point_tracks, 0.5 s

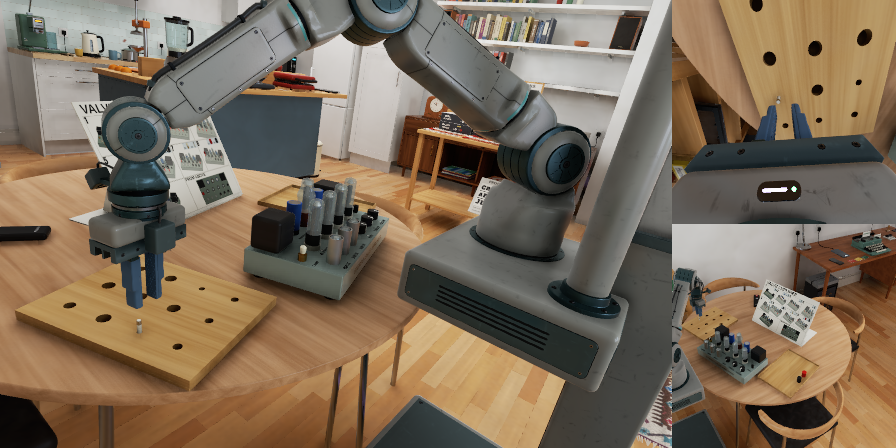R -264 95 566, -12 93 35, 44 -27 86, 21. Base. Camera 1128, 13 -93 -35
0: (139.1, 210.4, 0.524)
1: (130.5, 298.7, 0.548)
2: (155.6, 286.3, 0.584)
base: (0.000, 0.000, 0.000)

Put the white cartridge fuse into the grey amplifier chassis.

0: (132.7, 224.8, 0.524)
1: (123.3, 312.3, 0.548)
2: (149.1, 299.4, 0.584)
